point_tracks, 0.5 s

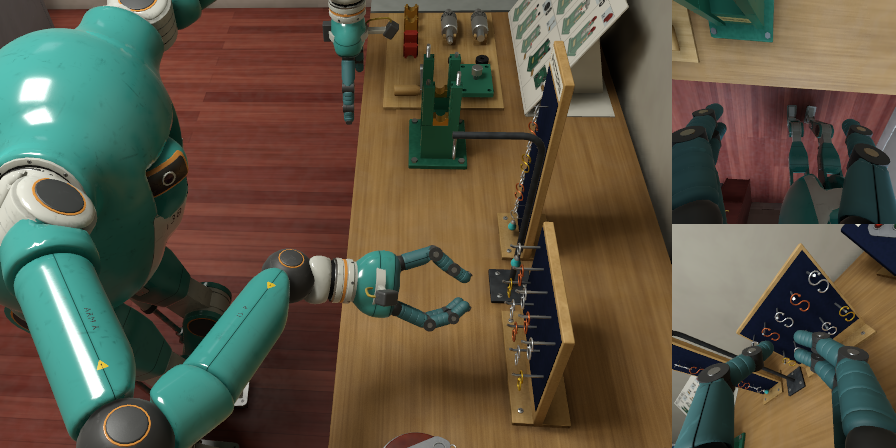R 167 92 897, 98 10 15, -11 99 9, 22, tips 0 -20 145, 12 19 146, -12 19 146. L 27 -242 1172, 6 67 74, -7 75 -66, 126, tips 0 75 145, 12 -74 147, -12 -74 147. Base. Camera 940, -6 -67 -74
0: (371.6, 282.4, 0.880)
1: (459.0, 274.8, 0.895)
2: (455.0, 304.8, 0.899)
3: (0.000, -0.020, 0.145)
4: (0.012, 0.019, 0.146)
5: (-0.012, 0.019, 0.146)
10: (347.3, 28.4, 1.083)
11: (348.0, 113.7, 1.124)
12: (352.3, 64.0, 1.221)
13: (0.000, 0.075, 0.145)
14: (0.012, -0.074, 0.147)
15: (-0.012, -0.074, 0.147)
base: (0.000, 0.000, 0.000)

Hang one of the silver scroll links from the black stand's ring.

0: (366.9, 283.7, 0.892)
1: (453.0, 280.2, 0.910)
2: (448.6, 310.5, 0.909)
3: (0.000, -0.021, 0.146)
4: (0.012, 0.019, 0.147)
5: (-0.012, 0.019, 0.147)
